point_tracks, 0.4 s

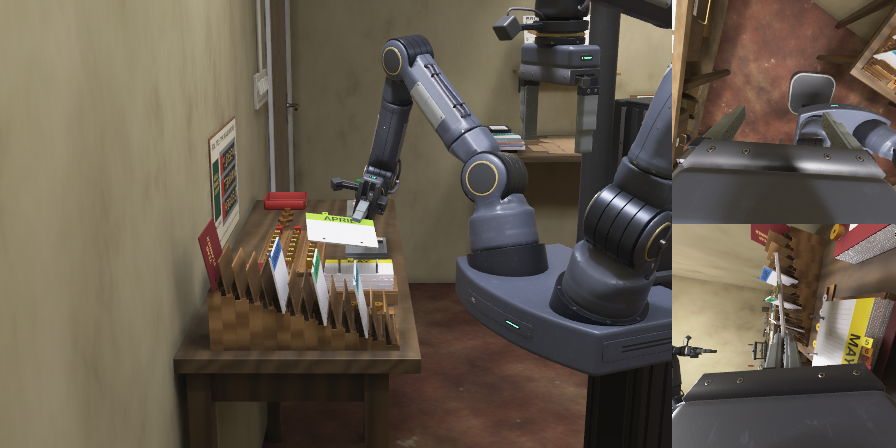R 45 -8 1833, -27 47 -84, -18 84 52, 3. L 292 -116 1123, 1 97 25, -37 -23 90, 110. Base. Camera 619, -1 -97 -25
0: (368.7, 195.1, 1.934)
1: (356.8, 215.0, 1.827)
2: (354.8, 223.7, 1.839)
10: (558.7, 44.0, 1.092)
11: (526.0, 129.5, 1.182)
12: (584.8, 143.1, 1.064)
base: (0.000, 0.000, 0.000)

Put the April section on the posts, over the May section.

0: (391.8, 211.5, 1.965)
1: (374.7, 229.8, 1.861)
2: (374.7, 237.8, 1.870)
10: (558.9, 43.8, 1.093)
11: (526.2, 129.4, 1.182)
12: (584.9, 142.8, 1.065)
